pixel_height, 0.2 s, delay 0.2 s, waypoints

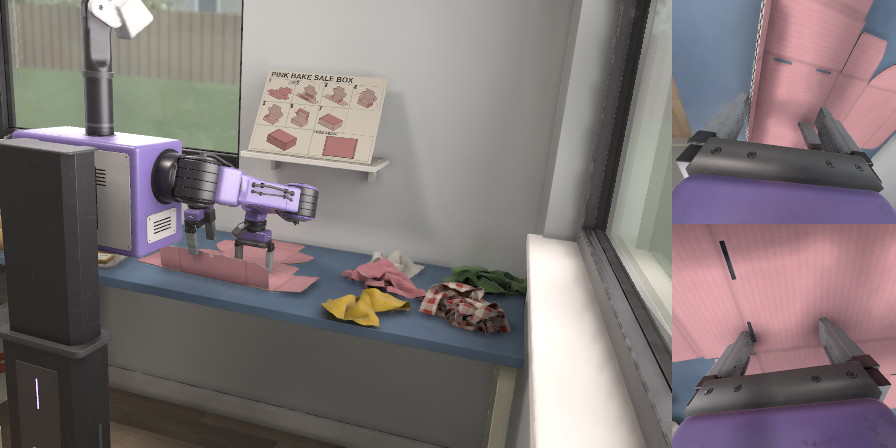R -216 614 1746, 0 100 1, -95 0 32, 93. L -371 536 1710, 6 98 17, 30 -18 94, 94. Base. Camera 629, 2 25 97, 100 -7 0

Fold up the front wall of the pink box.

R253271000499499500501 L208246063490500503500 B500500500
